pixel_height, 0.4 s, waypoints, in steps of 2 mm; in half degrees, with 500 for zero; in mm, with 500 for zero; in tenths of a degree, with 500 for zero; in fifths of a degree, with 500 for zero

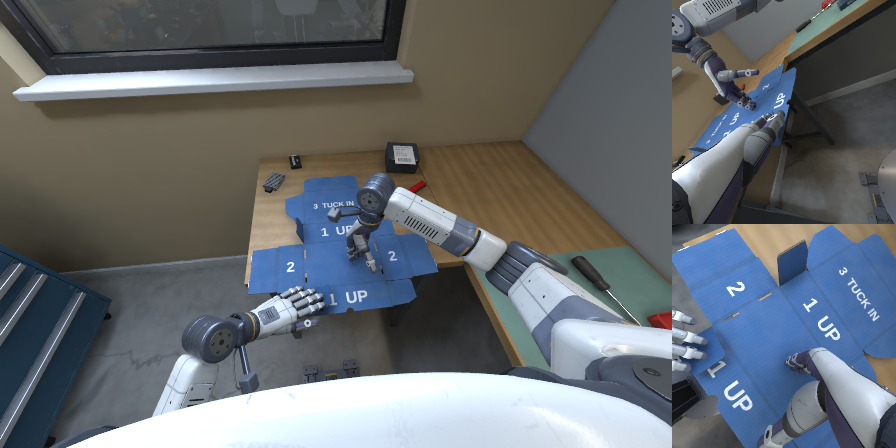R 73 587 325, 20 77 -61, -39 63 67, 96, tips 15 -12 123, 21 106 124, 4 106 125, -12 108 122, -28 104 102. L -114 642 168, 10 99 7, -79 12 -60, 30, tips 56 -104 74, 27 -144 96, 4 -153 102, -18 -145 97, -40 -122 85. Base. Head -7 52. Camera 1502, 0 79 62, 100 0 0

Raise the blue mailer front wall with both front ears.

R362265451494500499500t500500500i500501499m500521494r499509497 L293326427499501501499i500500501m500500500r500500500
